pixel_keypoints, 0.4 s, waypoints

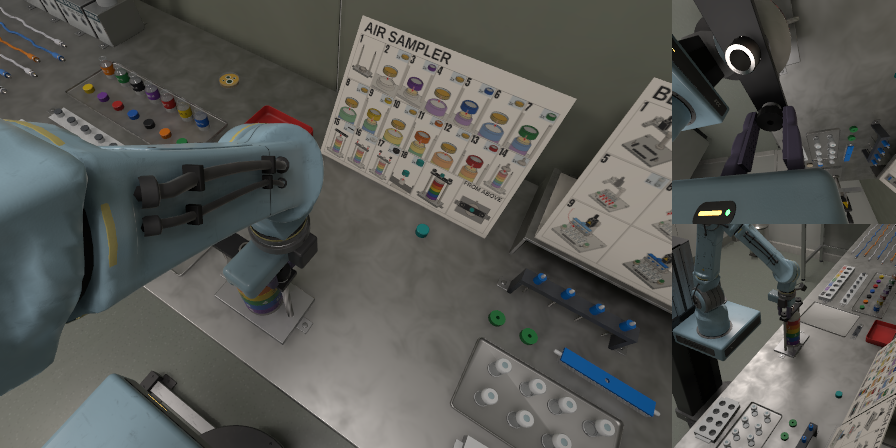R -67 52 496, -3 52 85, 58 -68 44, 27. Base. Camera 664, 4 -52 -86

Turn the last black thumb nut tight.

R444497487437567508468564473 B500501500
